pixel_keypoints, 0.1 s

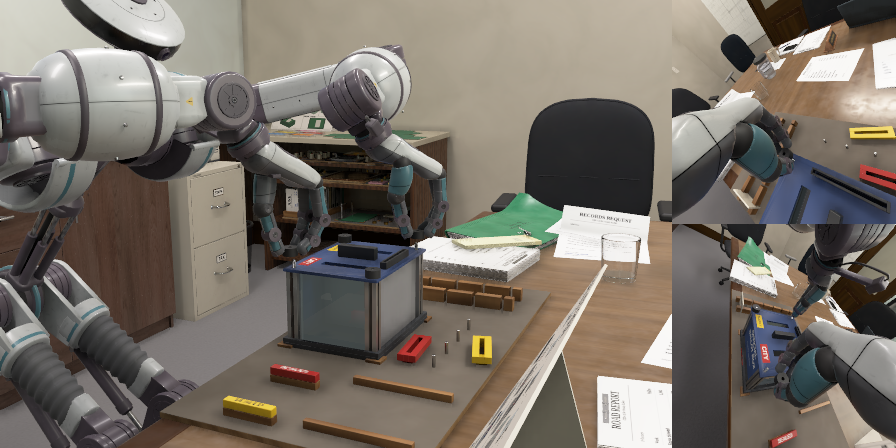R -73 29 1193, 1 98 21, 87 -11 48, 17, tips 22 38 154, 34 76 154, 9 75 155. L 141 5 1334, 1 98 21, -93 9 -35, 17, tips 21 -40 153, 33 -78 154, 9 -77 155. Base. Camera 1223, -1 -98 -21

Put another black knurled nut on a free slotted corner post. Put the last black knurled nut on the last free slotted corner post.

R452408504448523506459520503t500506498i500498499m500496498 L580402500573504503584502499t500495499i500502499m500502499 B500500500
